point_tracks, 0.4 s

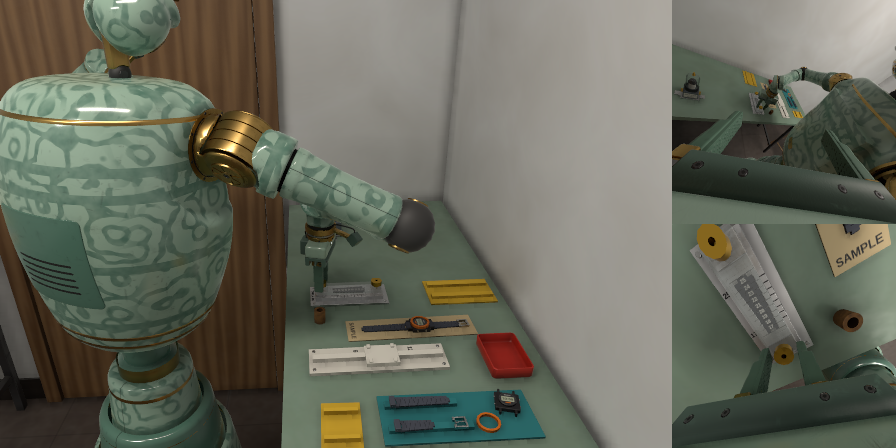R -35 137 1230, -1 90 43, -20 42 -89, 35. L -443 -302 1278, 80 49 -33, -39 1 -92, 110. Base. Camera 1499, 0 -90 -43
0: (319.8, 235.7, 1.178)
1: (322.7, 275.1, 1.254)
2: (317.5, 287.2, 1.205)
10: (122.1, 80.5, 1.318)
11: (135.2, 94.4, 1.218)
12: (172.6, 105.2, 1.338)
base: (0.000, 0.000, 0.000)

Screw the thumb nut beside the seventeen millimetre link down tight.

0: (319.5, 235.6, 1.178)
1: (313.4, 276.0, 1.249)
2: (327.1, 285.8, 1.210)
10: (122.1, 80.4, 1.318)
11: (135.2, 94.4, 1.218)
12: (172.7, 105.2, 1.338)
